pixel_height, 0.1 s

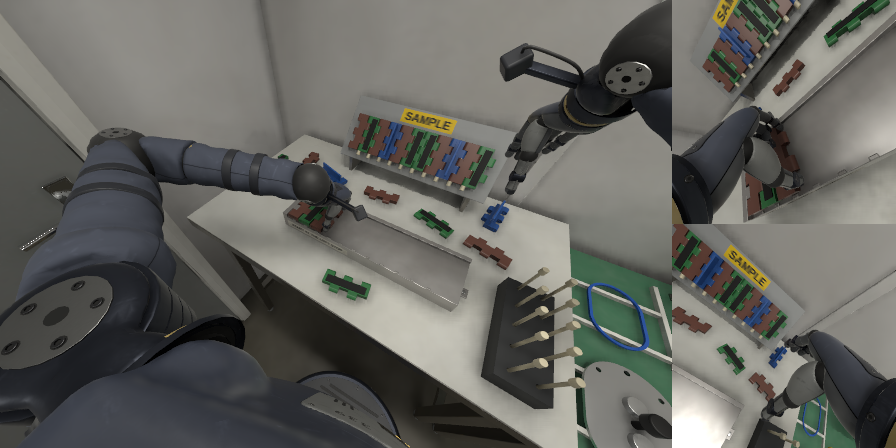R 319 246 340, 0 100 0, 48 0 88, 96, tips 15 -12 123, 21 106 124, 4 106 125, -13 107 122, -28 104 102. L -1 465 420, -12 99 8, -54 0 -84, 54, tips 15 0 125, 15 -94 125, 6 -44 74, -10 -41 65, -22 -40 58. Base. Head 29 50. Camera 520, 0 76 65, 100 0 0

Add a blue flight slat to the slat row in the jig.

R512167273 L335214064500500500499i500500500m500500500r500501501l500500501 B500500500
